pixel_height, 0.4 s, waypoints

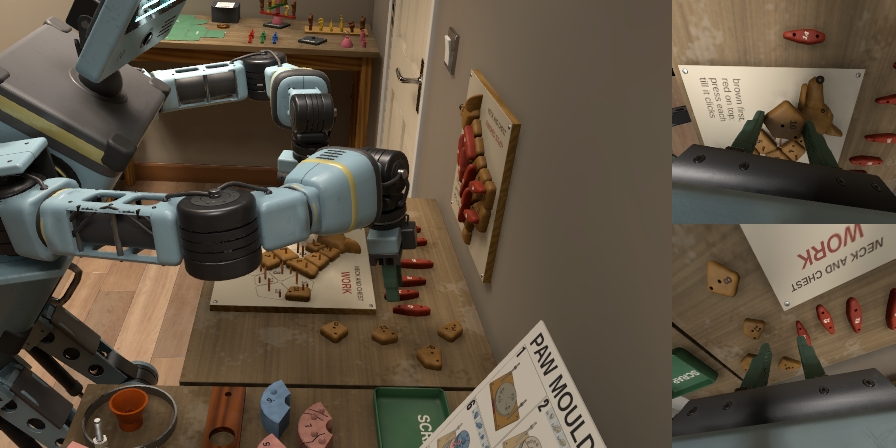R 132 624 957, 20 98 -3, 19 0 98, 36. L -22 621 1195, 0 100 0, 99 1 -17, 54. Camera 695, 3 47 88, 100 -6 0

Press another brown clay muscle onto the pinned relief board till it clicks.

R451299066497508486500 L300244071499494500490
